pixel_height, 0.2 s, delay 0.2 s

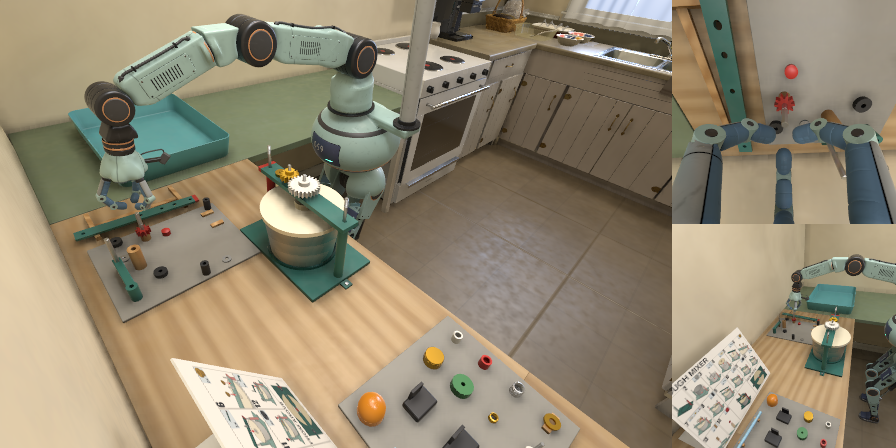R -463 544 668, -9 99 -8, 17 -6 -98, 22, tips 0 -19 132, 16 9 132, -16 9 132. Base. Camera 661, 5 64 76, 100 -7 0

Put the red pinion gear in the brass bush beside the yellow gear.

R133208108500500500501t500500500i500500500m500500500
